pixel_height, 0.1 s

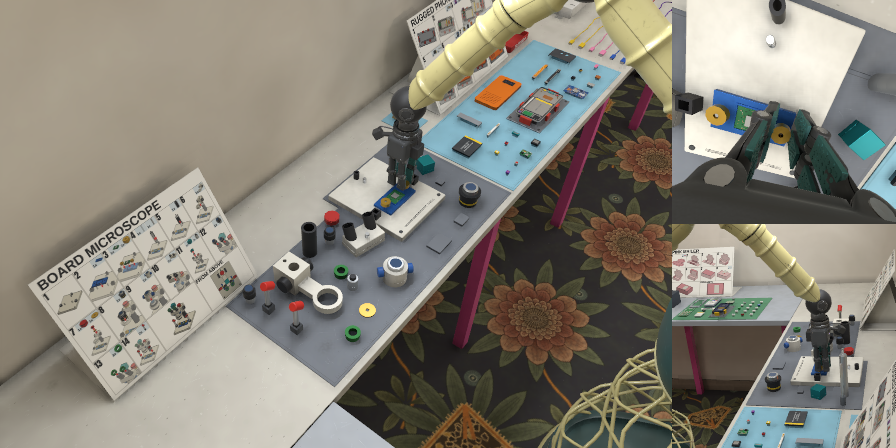R 170 1147 1246, -1 100 -1, 63 2 78, 23. Camera 1204, 0 73 68, 100 0 0

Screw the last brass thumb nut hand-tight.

R400176057501523499491
